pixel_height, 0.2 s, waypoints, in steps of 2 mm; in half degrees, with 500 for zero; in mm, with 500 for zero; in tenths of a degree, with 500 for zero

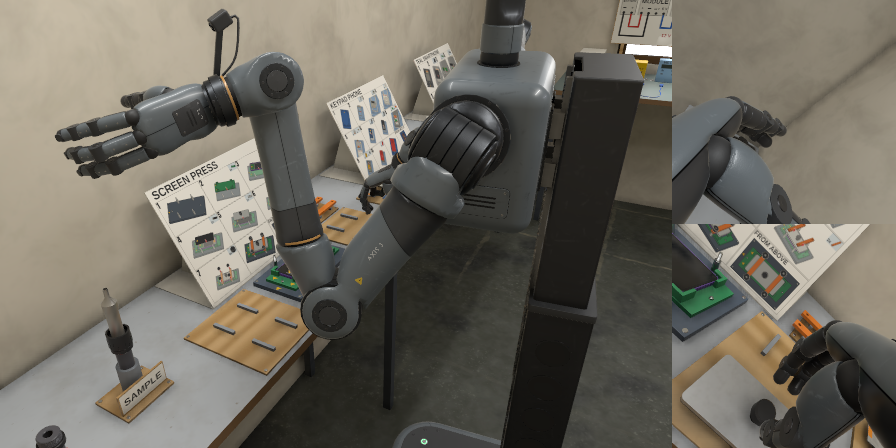R 96 664 1284, 0 100 1, -93 0 37, 36, tips 17 20 124, 26 73 125, 6 73 125, -13 40 67. L -301 198 645, -94 17 31, 28 -16 95, 96, tips 17 13 122, 29 -106 123, 6 -107 125, -18 -107 121. Base. Camera 1545, -1 48 88, 100 3 0

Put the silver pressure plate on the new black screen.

R381207440500516499500t500500500i500500500m500499500r500500500 L102121673 B500500500
